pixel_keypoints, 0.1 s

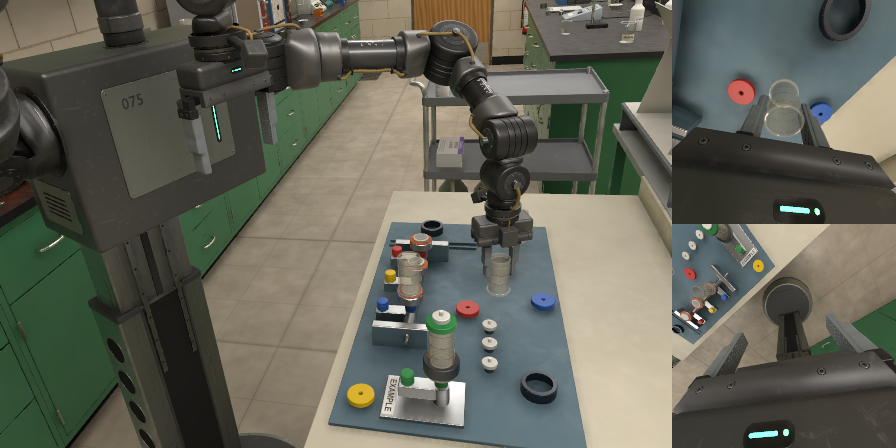R -132 -101 739, 9 88 46, -62 41 -67, 110. L 340 93 1148, 9 88 46, 99 -13 6, 43. Camera 738, -9 -88 -46

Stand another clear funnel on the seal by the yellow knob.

R384251500434365500364411500 L644470498654545497630550498
